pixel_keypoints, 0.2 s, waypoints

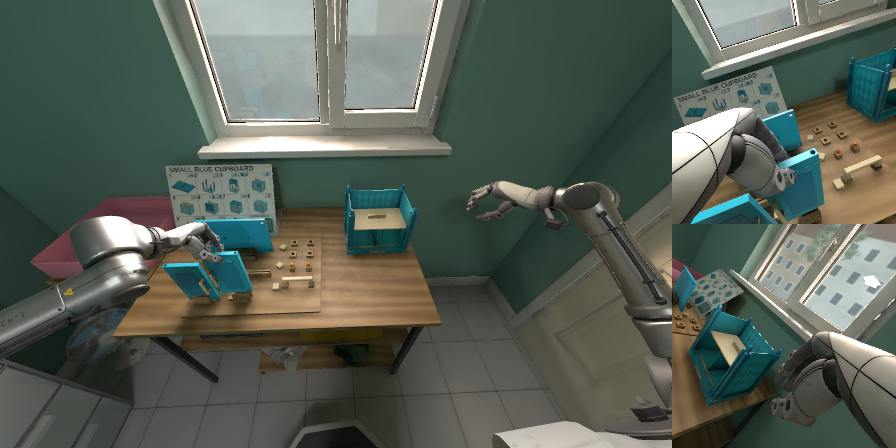R 429 -37 683, -27 45 85, -57 -79 23, 18, tips 16 33 134, 25 68 135, 6 68 136, -11 68 131. L -311 83 595, 34 65 68, 6 71 -70, 0, tips 17 -40 134, 17 -62 135, 7 -47 73, -11 -44 65. Base. Head -7 42. Camera 696, 0 -74 -67

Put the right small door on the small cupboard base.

R676446501644490499633471502t500500500i500500500r500500500 L355486483389537485391528485t503473488i505526488m500500497r500499497 B500500500
